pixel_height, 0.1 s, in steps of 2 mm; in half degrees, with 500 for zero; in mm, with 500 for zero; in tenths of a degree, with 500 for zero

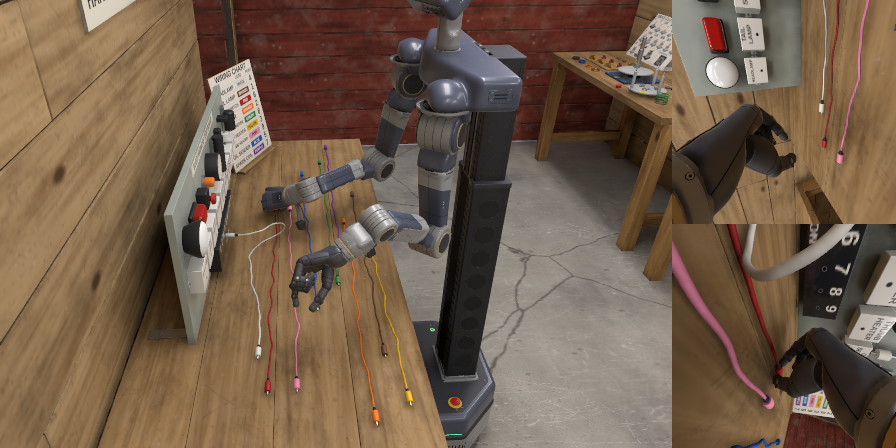R -206 901 1577, -5 64 77, -100 0 -7, 7, tips 15 31 125, 15 63 126, 6 44 74, -10 40 66, -21 40 59. L -69 761 913, -28 65 -71, 93 0 -37, 13, tips 15 -27 124, 15 -66 125, 6 -44 74, -10 -40 66, -21 -39 60. Base. Camera 1733, 0 52 85, 100 0 0

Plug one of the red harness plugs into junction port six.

R274208416500500500493t500506500i501493500m500500499r500500499l500500500 L304302486500500500499t500500500i499500500m500500501r500500500l500500500
